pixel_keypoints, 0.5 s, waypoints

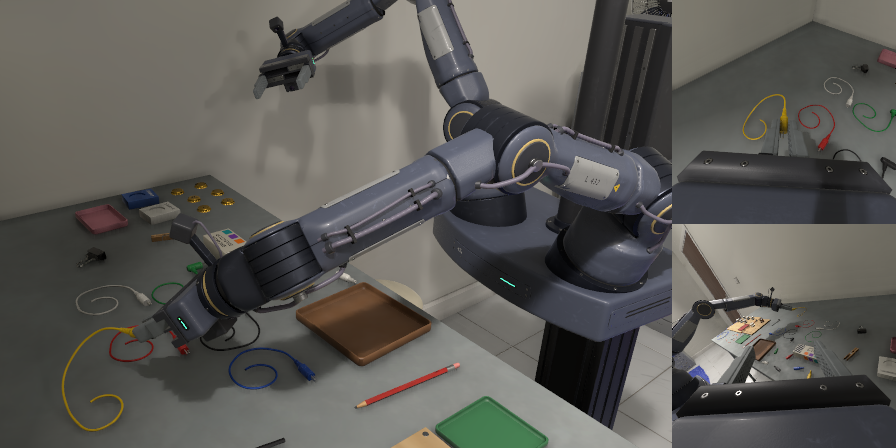R -117 -280 1260, -13 59 -80, -95 15 27, 84. L -235 130 773, -79 40 46, 30 -40 87, 11. Camera 553, 2 -91 -42

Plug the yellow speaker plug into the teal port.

R446244468457288481415292470 L390489480328541480319551493
